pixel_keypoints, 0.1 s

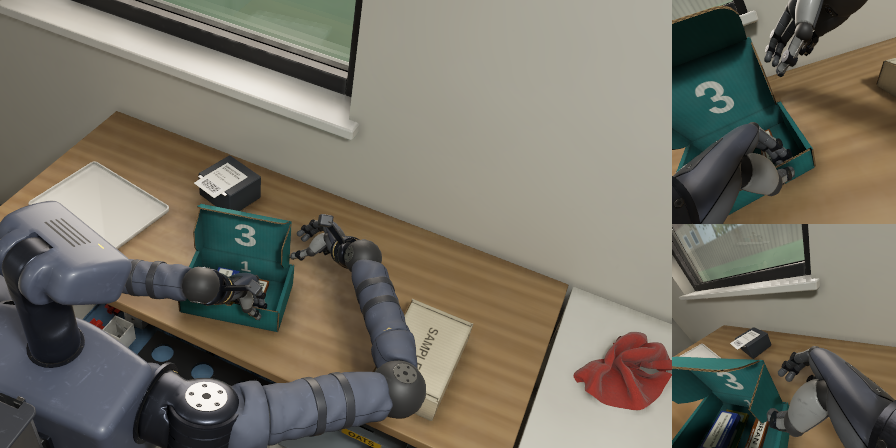R -78 46 1682, -77 30 56, 26 -66 70, 48, tips 15 15 124, 24 78 125, 7 78 125, -10 40 65, -22 40 59. L -171 193 1681, 26 74 62, -26 67 -70, 0, tips 16 -40 124, 25 -52 126, 7 -52 124, -10 -43 56, -22 -42 51. Base. Camera 2160, 8 -71 -70

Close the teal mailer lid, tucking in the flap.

R524509494476549494484518495t500501500i500501500m500500500r500500500l501500501 L404577504420640503423630503t501469484i494519491m499509496r500500500l500500500
